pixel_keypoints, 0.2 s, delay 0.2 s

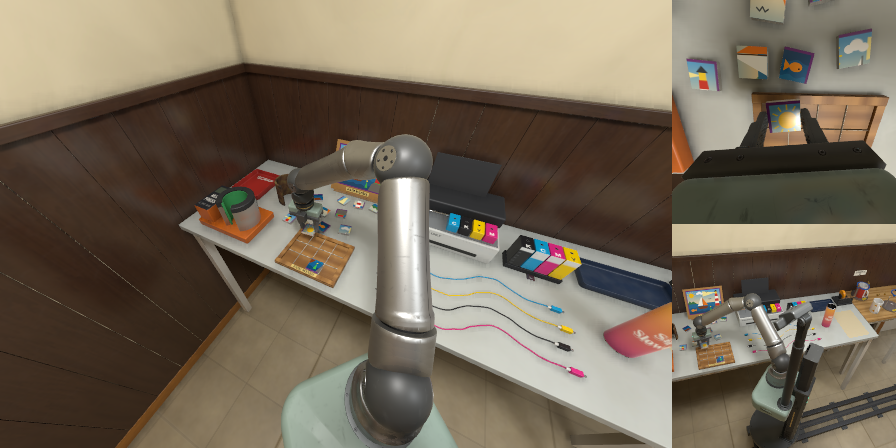R -101 10 853, 4 63 77, 94 24 -24, 47. Base. Head -21 45. Camera 678, 0 -71 -71

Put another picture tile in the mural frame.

R462477509462505508474513508 B500500500
